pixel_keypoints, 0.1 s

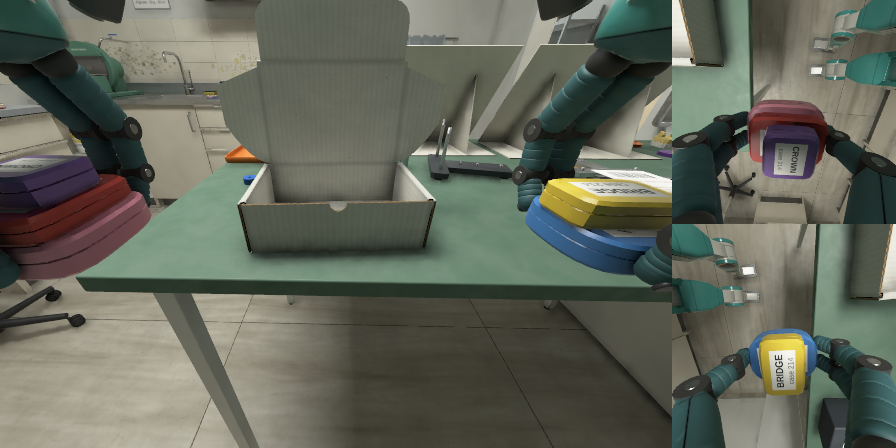R 168 -4 159, -1 86 52, 0 -52 86, 66, tips 0 -43 146, 12 39 147, -12 40 147. L -175 -4 160, 0 86 52, 1 52 -86, 73, tips 0 47 145, 12 -43 147, -12 -43 147. Base. Head 0 32. Camera 201, 0 -85 -52

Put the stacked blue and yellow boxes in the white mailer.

R865128584785521615698448511t500512499i500490499m500490499 L107120500168542551282452467t500488499i500509499m500509499 B500500500 E500500
